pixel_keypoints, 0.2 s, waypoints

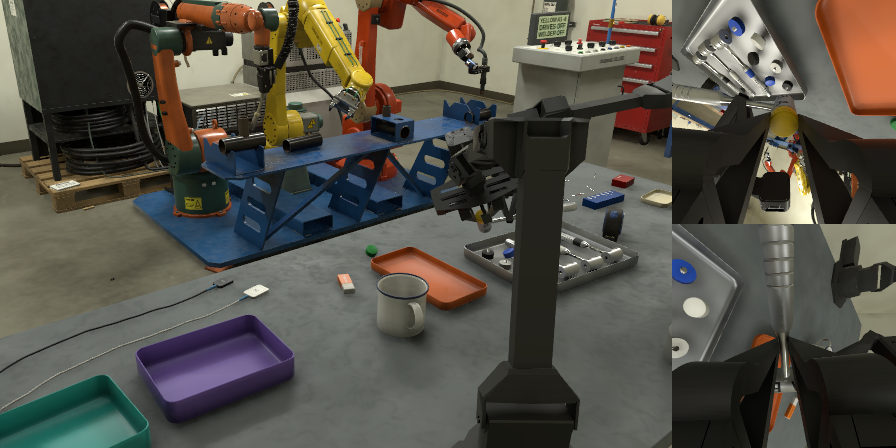R 323 -14 1175, -18 90 -40, -29 -44 -85, 7. L 269 -19 1155, 31 40 87, -94 29 20, 24. Camera 582, 1 -92 -39

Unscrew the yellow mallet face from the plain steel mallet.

R674406500670491497669483503 L635440500636491496650474504
